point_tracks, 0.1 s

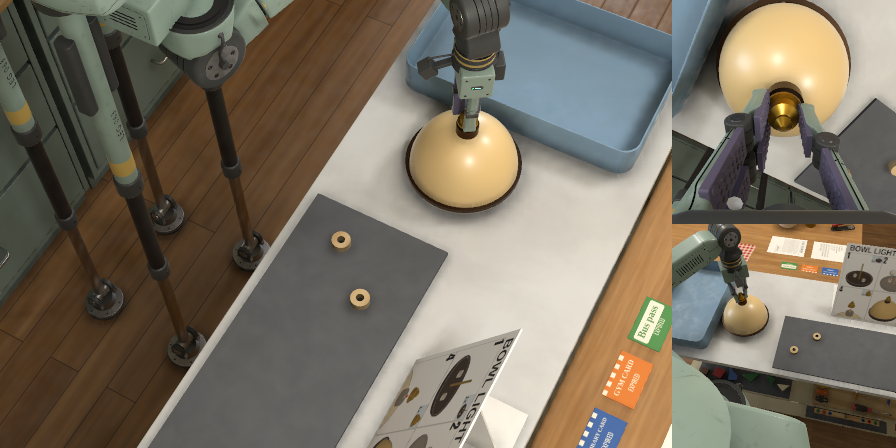R 213 -178 1810, 3 52 86, 8 85 -52, 24. Camera 2452, -4 -52 -86
0: (472.3, 65.4, 1.707)
1: (465.3, 101.9, 1.821)
2: (469.0, 123.7, 1.798)

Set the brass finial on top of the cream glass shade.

0: (472.1, 66.2, 1.705)
1: (467.7, 108.1, 1.813)
2: (467.0, 118.1, 1.803)
